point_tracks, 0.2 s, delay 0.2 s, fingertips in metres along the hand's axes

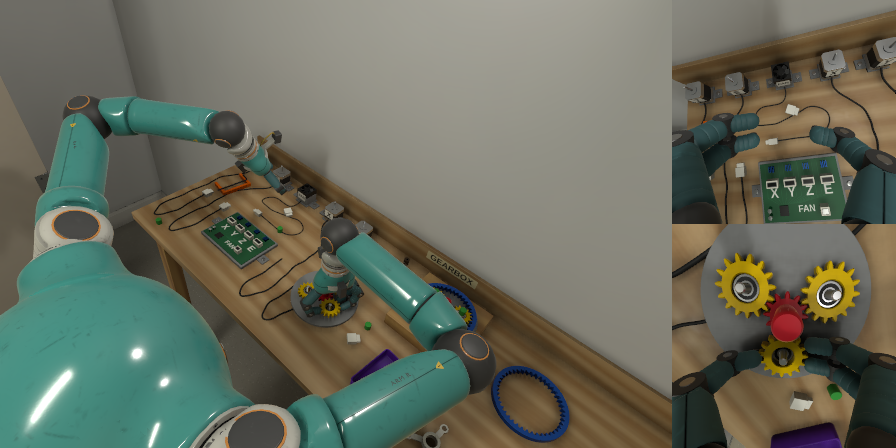R -13 193 921, -9 72 69, 91 -22 35, 41, tips 0 -31 130, 12 27 131, -12 28 131. L -158 -115 1037, 27 33 91, 56 71 -42, 49, tips 0 34 130, 12 -32 131, -12 -32 131. Base. Camera 782, 9 -73 -68
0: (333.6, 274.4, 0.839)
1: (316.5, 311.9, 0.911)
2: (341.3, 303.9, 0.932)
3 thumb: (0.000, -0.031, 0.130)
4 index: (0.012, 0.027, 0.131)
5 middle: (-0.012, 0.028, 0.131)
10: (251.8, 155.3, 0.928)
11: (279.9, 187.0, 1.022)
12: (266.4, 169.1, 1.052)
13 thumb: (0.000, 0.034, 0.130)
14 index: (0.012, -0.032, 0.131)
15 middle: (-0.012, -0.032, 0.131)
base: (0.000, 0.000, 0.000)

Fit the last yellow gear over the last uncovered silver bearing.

0: (333.4, 276.0, 0.843)
1: (319.5, 312.3, 0.917)
2: (338.2, 306.2, 0.934)
3 thumb: (0.000, -0.025, 0.127)
4 index: (0.012, 0.022, 0.129)
5 middle: (-0.012, 0.022, 0.129)
10: (251.8, 155.3, 0.928)
11: (280.0, 187.1, 1.022)
12: (266.4, 169.0, 1.052)
14 index: (0.012, -0.031, 0.131)
15 middle: (-0.012, -0.032, 0.132)
